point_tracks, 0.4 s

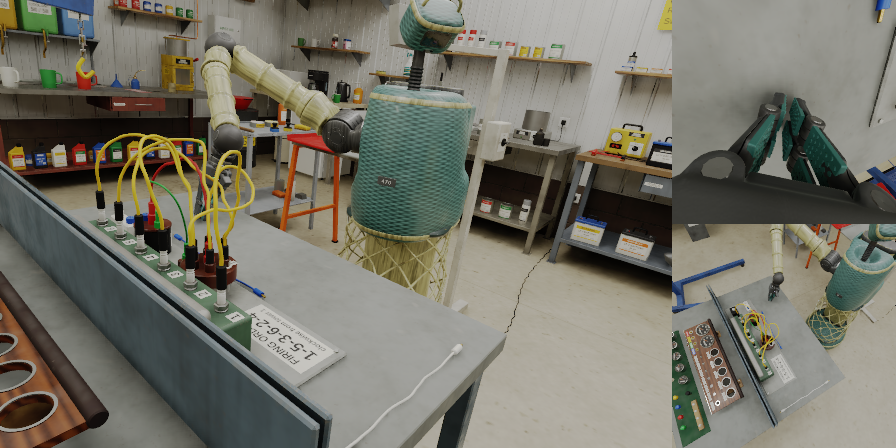R -401 -36 1273, -40 90 19, -84 -27 -47, 9. Base. Camera 467, 11 -93 -34
0: (214.2, 174.0, 1.250)
1: (205.1, 212.4, 1.280)
2: (195.5, 209.6, 1.267)
base: (0.000, 0.000, 0.000)

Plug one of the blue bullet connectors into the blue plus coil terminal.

0: (214.7, 174.2, 1.255)
1: (207.7, 213.0, 1.289)
2: (193.9, 208.9, 1.270)
